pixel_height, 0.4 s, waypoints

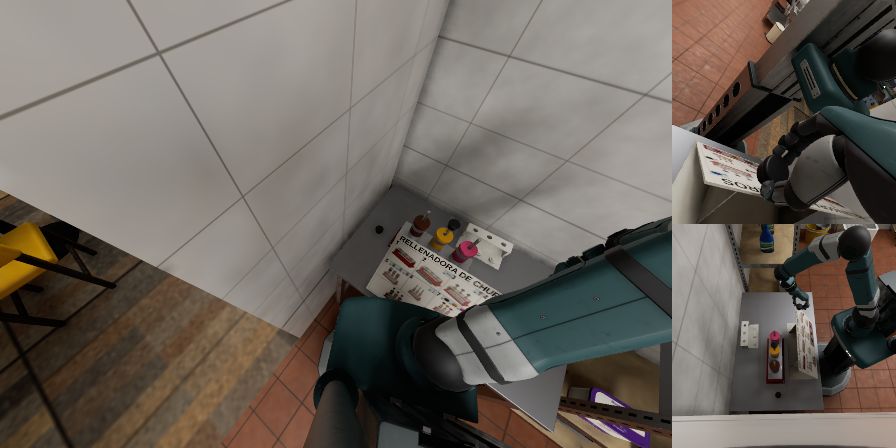R 490 612 128, -5 100 8, -86 0 -52, 31, tips 15 22 124, 24 68 125, 6 68 125. Base. Camera 931, 0 86 51, 100 0 0

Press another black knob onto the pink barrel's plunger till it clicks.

R501243339501457500486t501515496i499493498m501492497 B500500500
